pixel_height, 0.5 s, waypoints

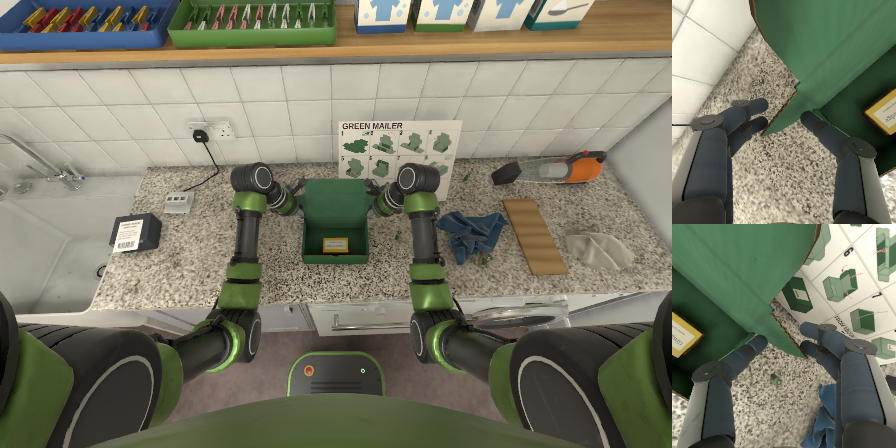R 129 715 496, -8 80 59, 63 -42 66, 35, tips 0 -27 146, 12 25 146, -12 25 147. L -131 715 497, 9 80 59, 63 41 -66, 35, tips 0 27 146, 12 -25 147, -12 -25 147. Base. Head 0 60. Camera 895, 0 87 50, 100 0 0

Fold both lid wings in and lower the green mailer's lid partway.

R377204179499504503480t500511500i500491500m500489500 L293203180500496497480t500489500i500509500m500511500 B500500500
